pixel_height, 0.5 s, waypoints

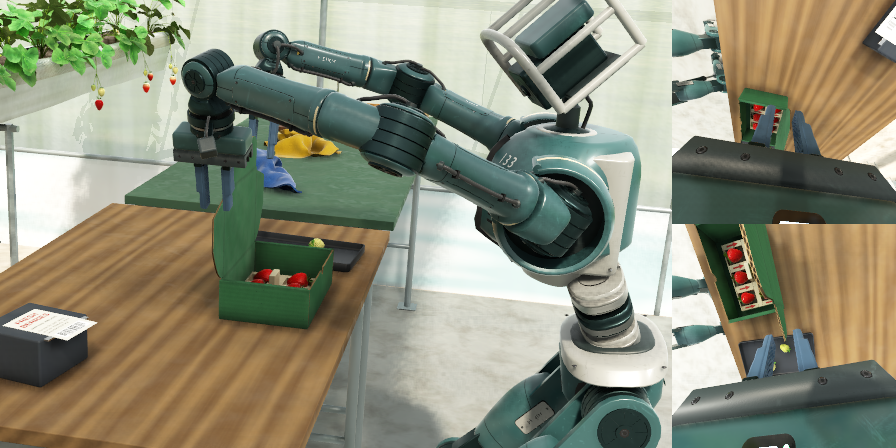R -126 397 1835, -5 97 -24, -98 0 18, 26. L -164 387 1416, 4 97 25, -98 0 18, 26. Base. Camera 643, 2 28 96, 100 -5 0

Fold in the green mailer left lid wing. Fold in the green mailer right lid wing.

R260151246 L216184253500499500500 B500500500
